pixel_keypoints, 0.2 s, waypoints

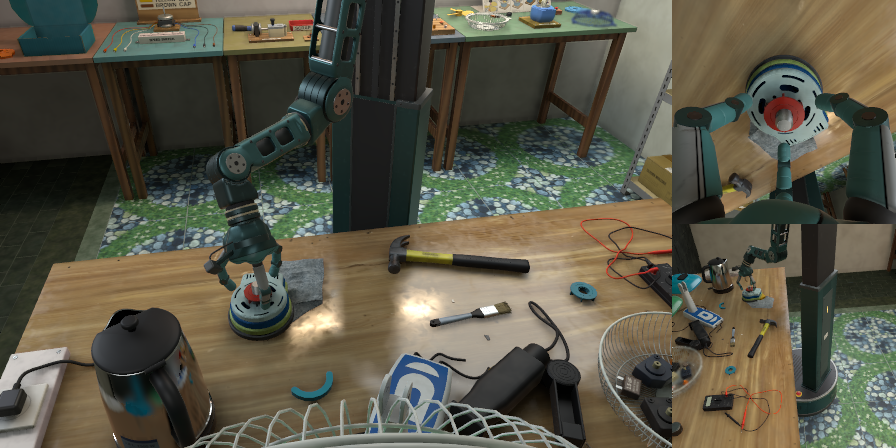R -156 121 983, 2 78 62, -42 -55 72, 83, tips 0 -50 152, 43 25 152, -43 25 153. Base. Camera 766, 0 -81 -59

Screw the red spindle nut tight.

R411517496429614494411561498t500499500i502501500m498501500 B500500500
